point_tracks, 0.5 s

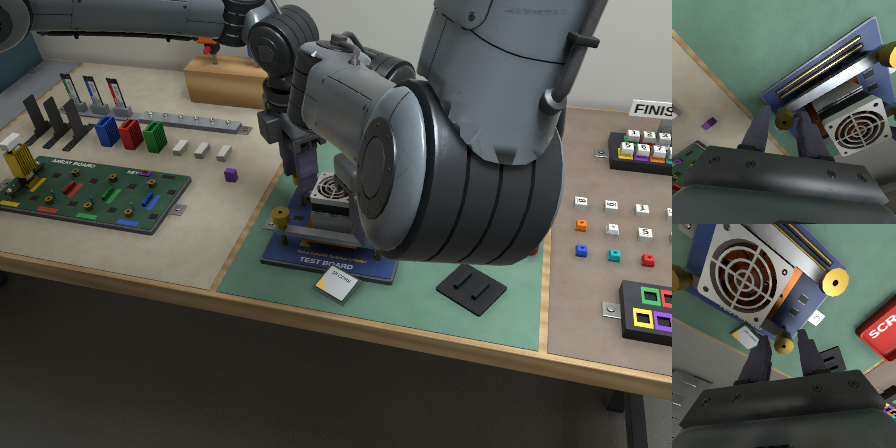R 55 5 793, 6 74 67, 87 -37 33, 38. L -52 -73 888, 6 74 67, 49 57 -66, 39. Base. Camera 608, -6 -74 -67
0: (376.1, 151.7, 0.712)
1: (358.0, 234.8, 0.784)
2: (395.7, 218.4, 0.803)
10: (290.5, 101.9, 0.807)
11: (308.5, 183.6, 0.868)
12: (290.6, 163.2, 0.907)
base: (0.000, 0.000, 0.000)

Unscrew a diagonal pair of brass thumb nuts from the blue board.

0: (375.8, 152.7, 0.713)
1: (370.3, 230.1, 0.791)
2: (383.4, 224.4, 0.797)
10: (290.8, 102.7, 0.808)
11: (302.9, 177.4, 0.882)
12: (296.7, 170.4, 0.895)
